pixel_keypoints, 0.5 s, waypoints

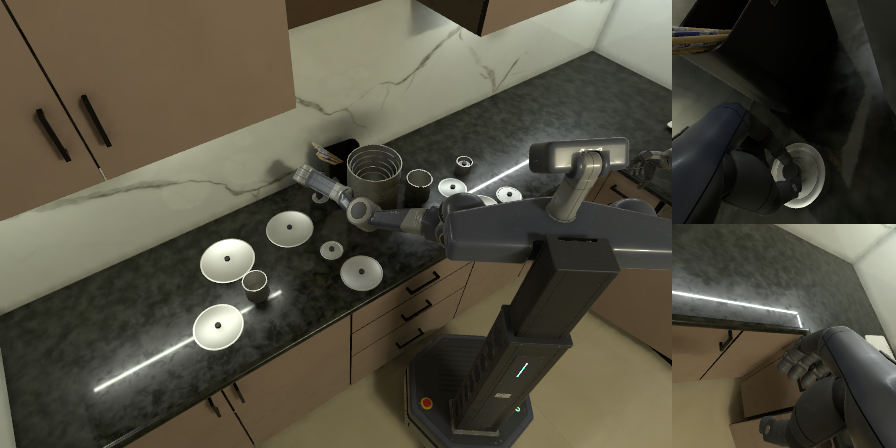R 978 -147 1459, 2 65 76, 7 -76 64, 48, tips 15 15 124, 21 79 125, 4 79 125, -13 80 122, -27 81 109. L -63 -121 1798, 2 65 76, -22 75 -63, 5, tips 15 -32 124, 16 -59 125, 7 -44 67, -10 -40 59, -21 -40 54. Base. Camera 1321, -2 -64 -77

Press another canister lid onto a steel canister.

R817389500802444498794419502t500500500i500500500m500500500r500500500l500499500 L482421500484455502484451498t503477492i504522491m500499496r499498497l500499498 B500500500
